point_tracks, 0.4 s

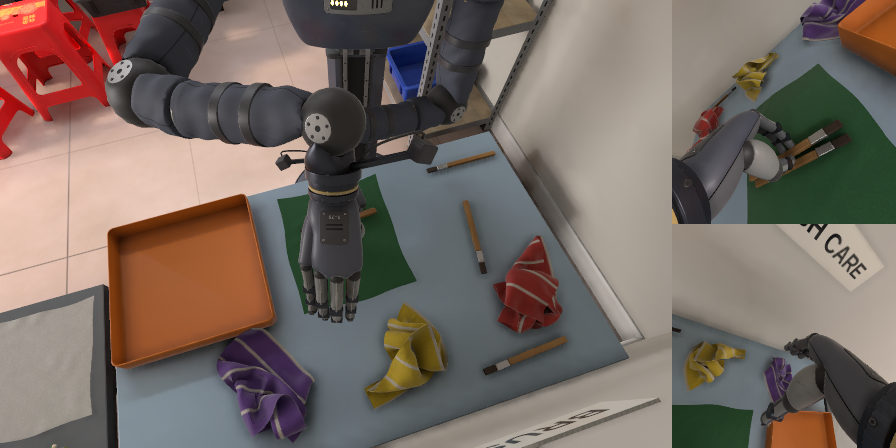R 15 70 552, 3 45 89, -3 89 -45, 96, tips 15 -12 123, 21 106 124, 4 106 125, -13 107 122, -28 104 102. L 9 -6 916, 3 45 89, -35 -83 44, 8, tips 15 -33 124, 24 -57 125, 6 -57 125, -10 -43 56, -22 -42 51. Base. Camera 847, -3 -45 -89
0: (344.4, 236.8, 0.445)
1: (345.9, 235.1, 0.578)
2: (344.5, 312.9, 0.526)
3: (0.015, -0.012, 0.123)
4: (0.021, 0.106, 0.124)
5: (0.004, 0.106, 0.125)
6: (-0.013, 0.107, 0.122)
7: (-0.028, 0.104, 0.102)
10: (337.5, 194.0, 0.809)
11: (336.8, 215.6, 0.922)
12: (341.1, 225.5, 0.909)
13: (0.015, -0.033, 0.124)
14: (0.024, -0.057, 0.125)
15: (0.006, -0.057, 0.125)
16: (-0.010, -0.043, 0.056)
17: (-0.022, -0.042, 0.051)
base: (0.000, 0.000, 0.000)

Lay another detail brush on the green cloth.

0: (344.7, 236.8, 0.445)
1: (346.1, 235.1, 0.578)
2: (344.7, 312.9, 0.526)
10: (337.7, 195.7, 0.811)
11: (337.6, 218.4, 0.923)
12: (340.4, 225.4, 0.914)
13: (0.016, -0.044, 0.121)
14: (0.023, -0.050, 0.123)
15: (0.006, -0.051, 0.123)
16: (-0.010, -0.042, 0.056)
17: (-0.021, -0.041, 0.051)
